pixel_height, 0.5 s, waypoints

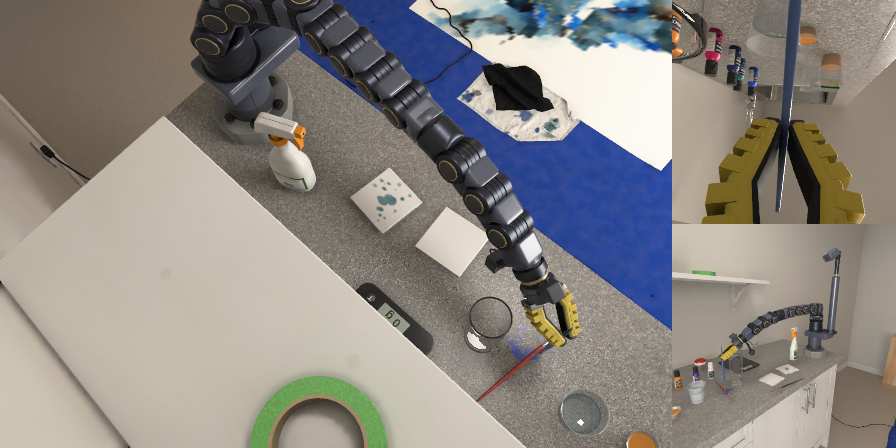R 211 861 168, 42 59 -69, 85 0 52, 0. Camera 1046, -12 92 37, 99 13 0

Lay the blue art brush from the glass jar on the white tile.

R546309185500500500499
